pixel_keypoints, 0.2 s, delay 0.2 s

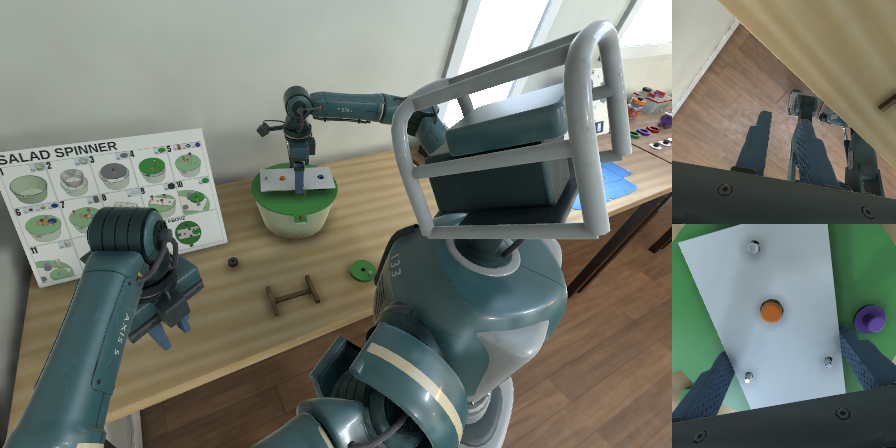R -106 -127 932, -8 74 67, -18 -67 72, 95. L -247 165 520, -9 74 67, 56 -52 65, 24. Base. Camera 695, 9 -73 -68

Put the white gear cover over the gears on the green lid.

R462371501462447505459414497 L316588500 B500500500
